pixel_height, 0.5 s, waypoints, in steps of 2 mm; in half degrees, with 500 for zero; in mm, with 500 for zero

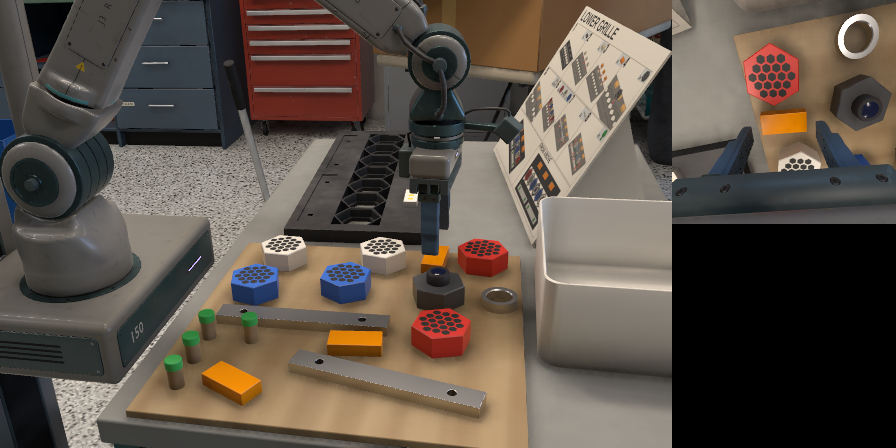R 110 390 838, 0 100 0, -29 0 -96, 70. Camera 1276, -2 41 91, 100 5 0

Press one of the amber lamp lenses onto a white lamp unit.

R435246432501500499500
